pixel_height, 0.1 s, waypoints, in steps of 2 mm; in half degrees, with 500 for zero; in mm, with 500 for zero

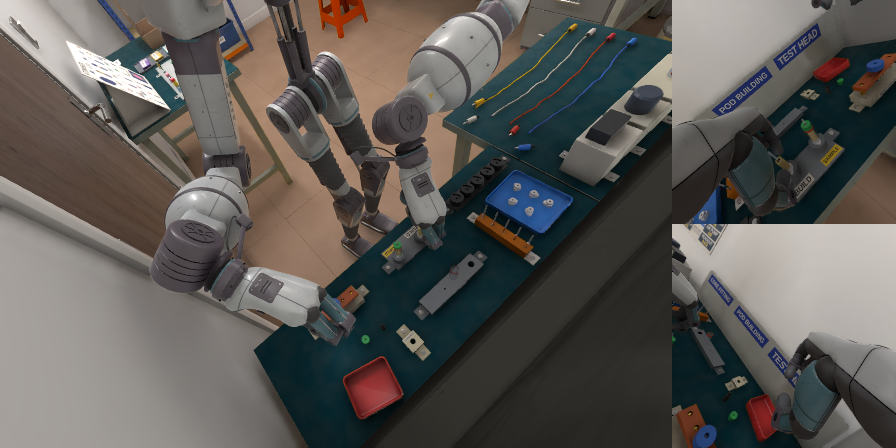R -135 505 109, 30 92 -27, 86 -38 -34, 14, tips 24 34 133, 26 83 135, 8 54 93. L 48 630 339, 2 100 -5, -36 5 93, 14, tips 24 -34 133, 26 -82 135, 9 -54 92. Camera 1470, -21 83 51, 97 24 0

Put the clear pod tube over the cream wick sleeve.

R329329483500500500501t500499500i500501500m500500501 L422229423499500500501t500500500i500500500m500500500
